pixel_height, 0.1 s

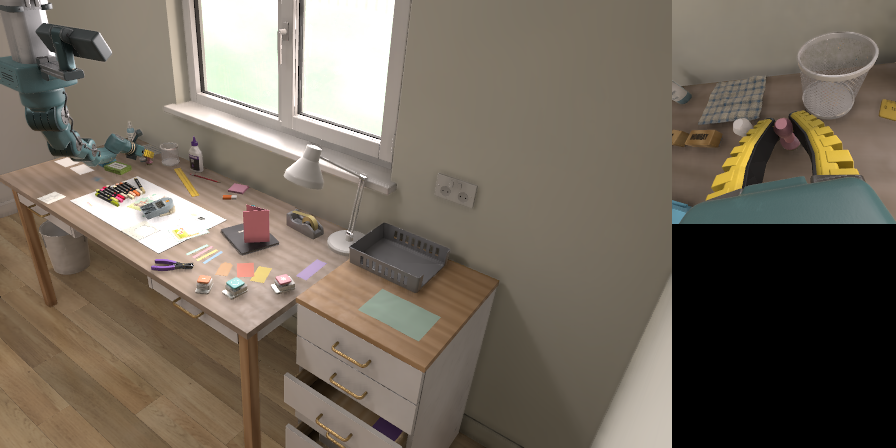R -858 1048 2364, 33 55 77, 92 0 -39, 17. Base. Camera 1048, 3 51 86, 100 -5 0

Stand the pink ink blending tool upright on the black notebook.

R148154000500500500494
